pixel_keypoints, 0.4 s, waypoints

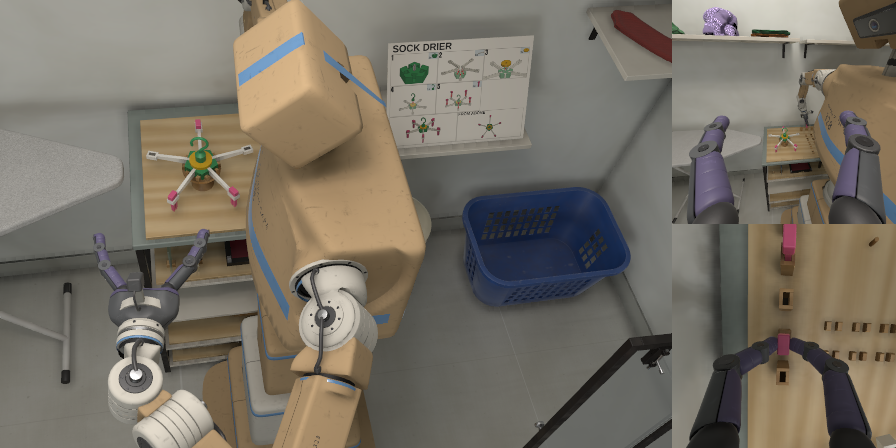R -135 -321 2017, 21 51 84, 19 82 -54, 9, tips 0 -13 146, 0 12 146. L -267 23 1048, -7 -78 62, 100 -4 7, 126, tips 0 75 146, 0 -74 147. Base. Camera 1567, 9 -57 -82

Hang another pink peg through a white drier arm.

R437272480448312480450320482t500512495i500482492 L308628500366519500265525500
